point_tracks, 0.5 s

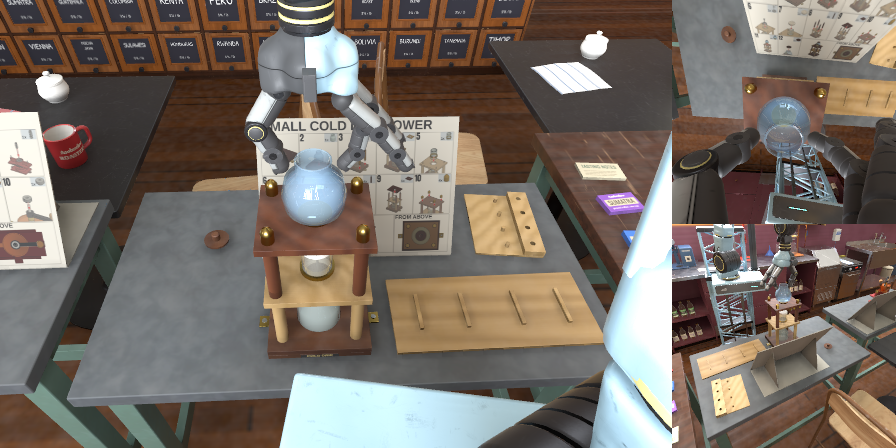R -31 -89 605, 0 70 71, 100 -5 5, 64, tips 0 -45 176, 30 119 162, 0 43 178, -30 120 161. Camera 765, 1 -70 -71
0: (308.1, 73.0, 0.520)
1: (280.6, 158.0, 0.603)
2: (343.0, 155.6, 0.607)
3: (0.000, -0.045, 0.176)
4: (0.030, 0.119, 0.162)
5: (0.000, 0.043, 0.178)
6: (-0.030, 0.120, 0.161)

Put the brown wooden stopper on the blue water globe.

0: (308.6, 45.7, 0.496)
1: (279.3, 137.7, 0.579)
2: (343.8, 135.8, 0.584)
4: (0.030, 0.125, 0.156)
5: (0.000, 0.042, 0.178)
6: (-0.030, 0.124, 0.158)
